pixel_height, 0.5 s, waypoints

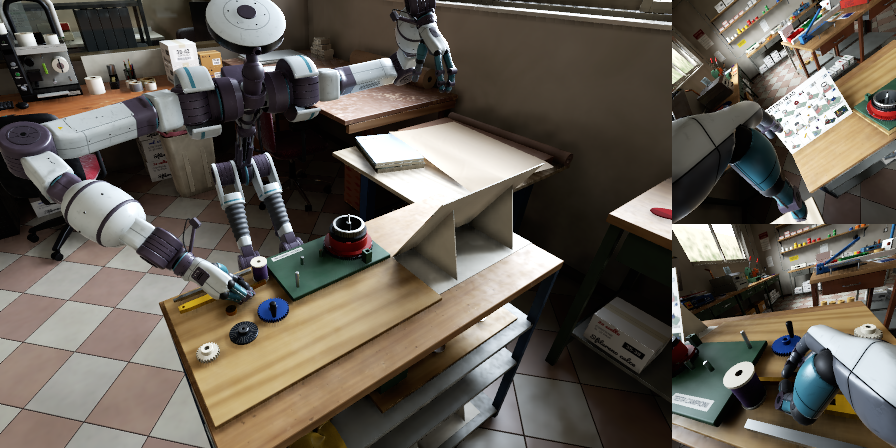R -232 733 762, 60 71 36, 55 -3 -84, 0, tips 24 44 133, 27 67 135, 9 56 78. L 306 322 1308, 0 100 0, -49 0 87, 119, tips 21 14 152, 30 -130 154, 6 -130 154. Base. Camera 746, 0 56 83, 100 0 0

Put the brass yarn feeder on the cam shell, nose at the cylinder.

R247281060500500500500t501507497i501494496m500499500 L428081423 B500500500
